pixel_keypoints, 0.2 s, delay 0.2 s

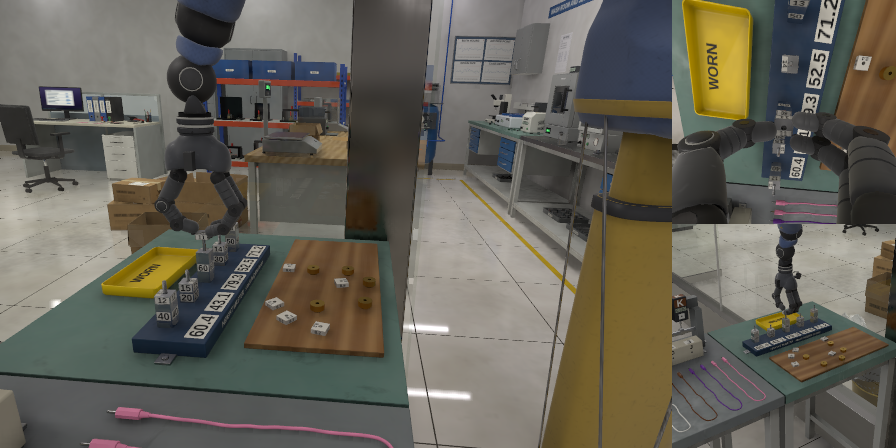R -241 15 754, -3 95 31, 100 3 -1, 16, tips 0 -20 159, 15 19 161, -15 19 161. Base. Camera 373, 3 -95 -31

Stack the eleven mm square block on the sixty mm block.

R363433509362529509374529509t500510495i500492496m500492496 B500500500
